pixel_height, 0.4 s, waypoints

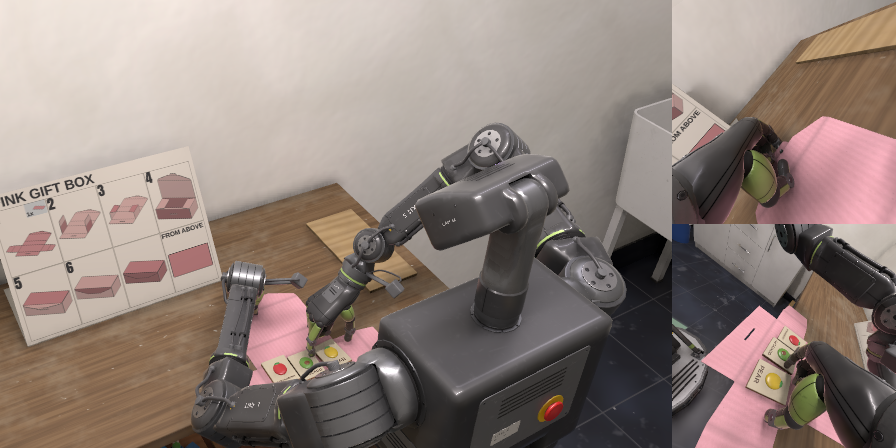R 46 1141 1130, 3 100 -2, -85 2 -53, 46, tips 15 5 125, 15 89 125, 6 44 74, -10 40 66, -22 39 60. L -116 1167 1261, -1 99 12, 10 12 -99, 1, tips 17 -37 102, 18 -61 111, 6 -44 73, -10 -41 65, -21 -40 58. Base. Camera 1166, 3 60 80, 100 -5 0

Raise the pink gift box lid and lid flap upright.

R330345017502500497499t500499500i500497501m500500500r500500500l501500500 L253298016513500502500t500504503i502509495m500500500r500500499l500500500 B500500500
